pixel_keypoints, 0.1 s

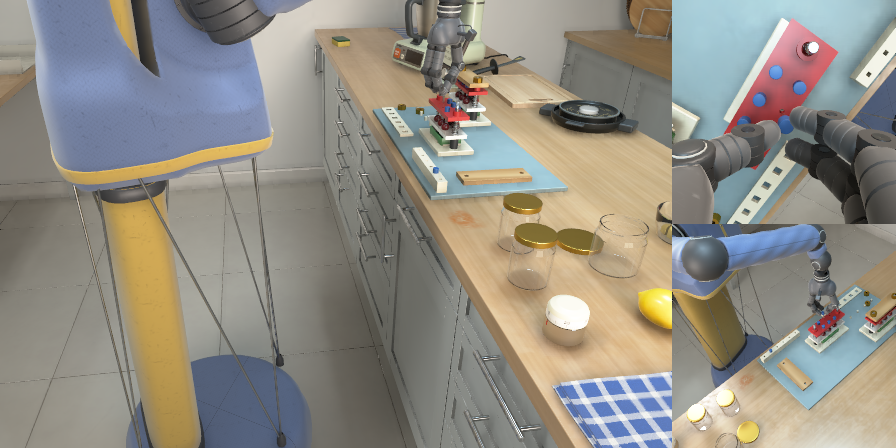R 286 -368 1537, 1 88 48, -79 30 -54, 5, tips 0 -14 176, 15 14 178, -15 12 177. Base. Camera 1518, 0 -87 -48

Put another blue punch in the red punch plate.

R609226502607294500603295503t500503499i500497499m500500500 B500500500
